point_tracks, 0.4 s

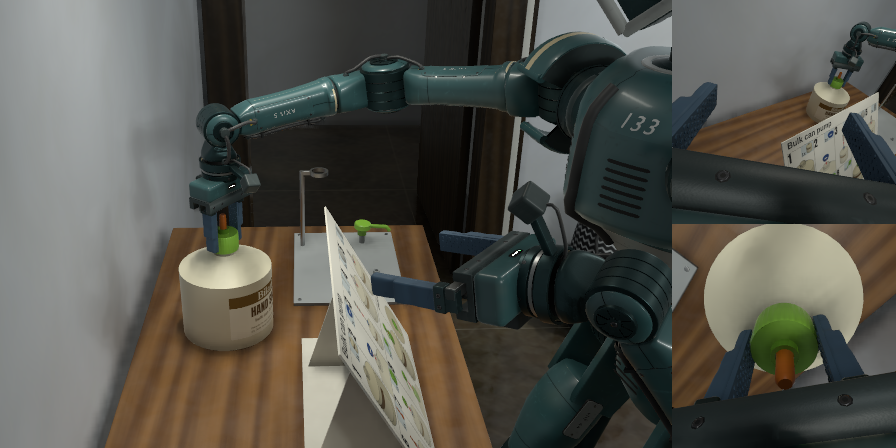R -196 26 1407, -1 90 44, -56 35 -75, 50. L 83 38 796, -77 -10 63, 63 -32 71, 110. Base. Camera 821, 1 -90 -44
0: (219.7, 174.4, 1.354)
1: (236.3, 230.6, 1.433)
2: (209.7, 245.3, 1.381)
10: (530.4, 279.4, 0.720)
11: (452.9, 239.2, 0.842)
12: (380.3, 286.2, 0.750)
base: (0.000, 0.000, 0.000)

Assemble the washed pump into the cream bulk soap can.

0: (219.9, 176.6, 1.356)
1: (236.4, 234.4, 1.428)
2: (209.9, 245.5, 1.389)
10: (530.5, 279.3, 0.720)
11: (453.0, 239.2, 0.842)
12: (380.3, 286.1, 0.750)
